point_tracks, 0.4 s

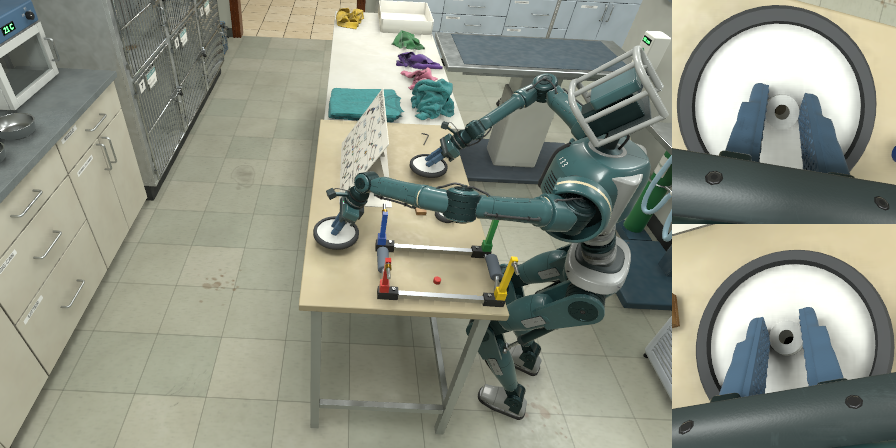R 368 -247 1839, -73 50 47, 4 -65 76, 24. L -2 14 1511, -46 66 59, 3 -66 75, 24. Base. Camera 1882, 4 -75 -66
0: (454.0, 142.7, 1.783)
1: (428.7, 163.4, 1.822)
2: (427.5, 157.3, 1.856)
10: (352.1, 201.7, 1.440)
11: (334.5, 222.7, 1.528)
12: (334.1, 231.8, 1.494)
base: (0.000, 0.000, 0.000)

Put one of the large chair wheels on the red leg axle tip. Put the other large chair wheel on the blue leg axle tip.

0: (458.8, 128.5, 1.770)
1: (433.8, 149.8, 1.800)
2: (433.1, 148.3, 1.818)
10: (356.6, 172.7, 1.367)
11: (338.8, 198.1, 1.450)
12: (338.6, 202.3, 1.436)
base: (0.000, 0.000, 0.001)
